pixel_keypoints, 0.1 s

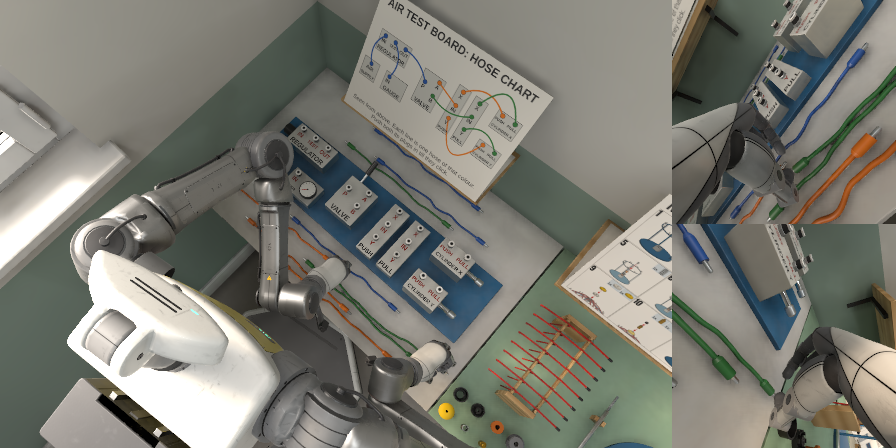R 263 367 1207, 43 57 71, 66 -73 18, 10, tips 17 32 122, 18 71 124, 7 47 80, -11 44 71. L -11 140 1301, -11 9 99, -77 62 -14, 11, tips 17 -32 123, 18 -71 124, 7 -46 80, -11 -44 71. Base. Camera 2036, -7 -31 -95

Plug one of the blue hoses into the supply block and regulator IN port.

R587685500596721500606704501t500498500i500501500m500500500r500500501 L500575499490580499500567500t500502500i500500500m500500500r500500500 B500500500
